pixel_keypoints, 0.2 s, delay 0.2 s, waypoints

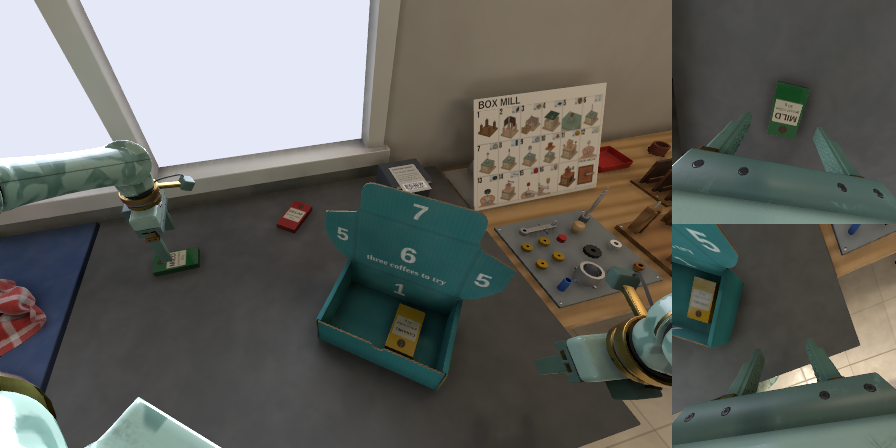R 332 202 470, -1 48 88, 100 -7 6, 57. L -379 37 733, -1 69 72, 27 69 -67, 86. Base. Head 25 46. Camera 629, 0 -70 -72

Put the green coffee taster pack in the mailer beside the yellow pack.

R795691500 L314482526334563528336516518 B500500500
